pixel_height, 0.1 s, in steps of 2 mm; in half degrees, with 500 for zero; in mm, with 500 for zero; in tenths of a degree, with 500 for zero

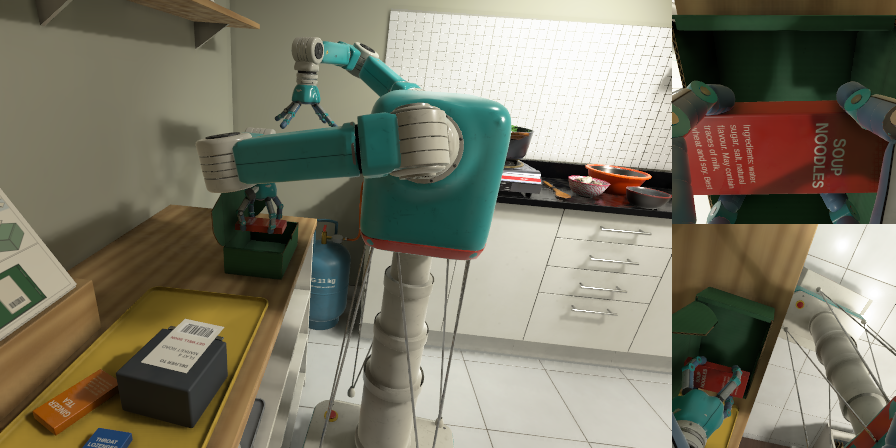R -80 161 1127, 0 100 0, 86 0 -52, 126, tips 0 -105 99, 104 0 100, 0 104 100, -104 0 100. L -172 383 925, 1 100 -1, -77 0 -64, 83, tips 0 50 123, 48 0 123, 0 -46 123, -44 0 123. Base. Camera 1303, 3 37 93, 100 -7 0

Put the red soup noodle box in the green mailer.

R304129571t500500500i501500499m500502498r499500499 L262227447501500500485t500493500i482500498m503516498r515500498 B500500500
